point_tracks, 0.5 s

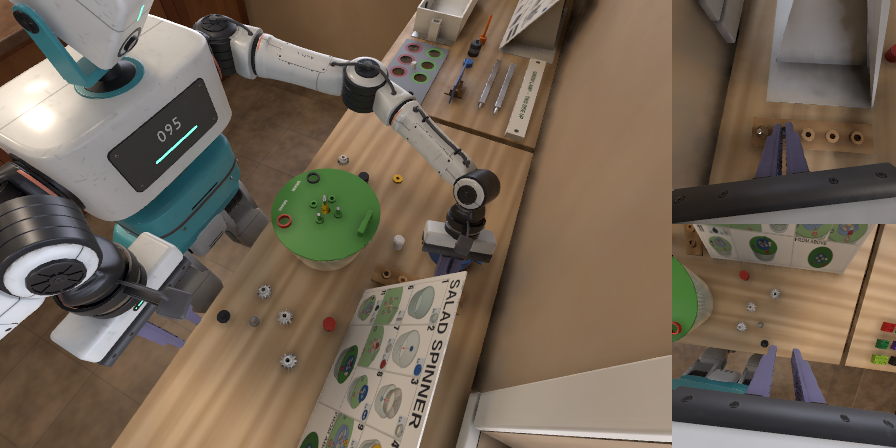R -220 148 476, 1 51 86, -45 77 -45, 25. L 228 147 737, -7 81 59, -98 -17 12, 7. Base. Camera 745, -1 -51 -86
0: (137.7, 300.9, 0.373)
1: (191.5, 312.7, 0.486)
2: (170.8, 341.6, 0.466)
10: (453.3, 248.3, 0.667)
11: (432.0, 288.4, 0.738)
12: (444.1, 290.7, 0.735)
base: (0.000, 0.000, 0.000)

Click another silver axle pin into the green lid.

10: (460.1, 224.6, 0.601)
11: (437.4, 271.4, 0.673)
12: (447.5, 273.4, 0.670)
